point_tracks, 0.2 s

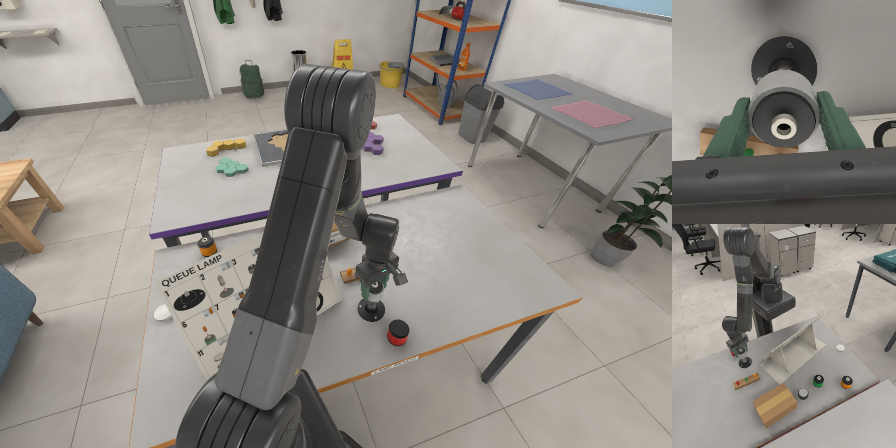R 107 183 872, 0 73 68, -82 40 -42, 55. Base. Head -31 43. Camera 834, 0 -73 -68
0: (377.0, 260.4, 0.790)
1: (383.2, 281.7, 0.887)
2: (362.8, 294.6, 0.856)
base: (0.000, 0.000, 0.000)
head: (-0.550, 0.750)

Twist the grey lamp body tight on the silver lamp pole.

0: (377.1, 260.5, 0.790)
1: (385.3, 286.6, 0.876)
2: (360.7, 289.8, 0.868)
